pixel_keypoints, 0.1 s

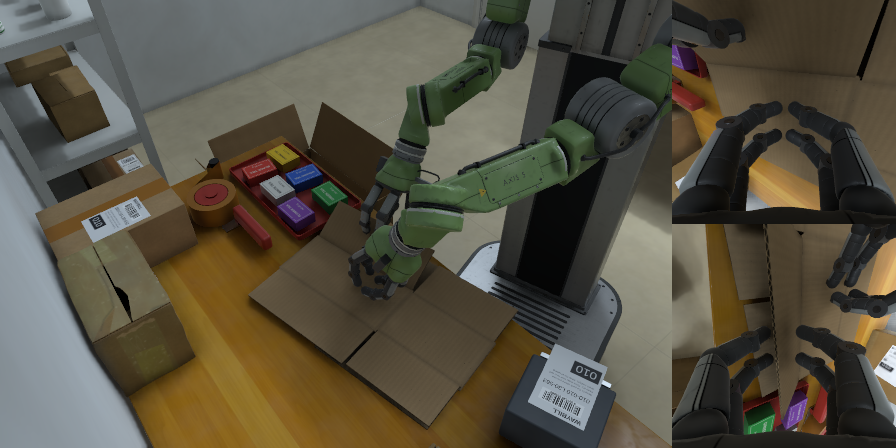R 88 12 1045, -30 90 32, -61 8 -79, 28, tips 18 -22 146, 18 22 147, -18 22 147, -18 -22 147. L 59 100 961, -33 49 81, 68 72 -15, 5, tips 19 11 146, 18 -10 147, -18 -10 146, -18 10 146. Base. Camera 1536, -7 -72 -69

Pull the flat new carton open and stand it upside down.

R565425498552508500537511496t500500501i500500500m500500500r500500500 L561539497536588498529577497t500500500i500499500m500500500r500500500 B500500499
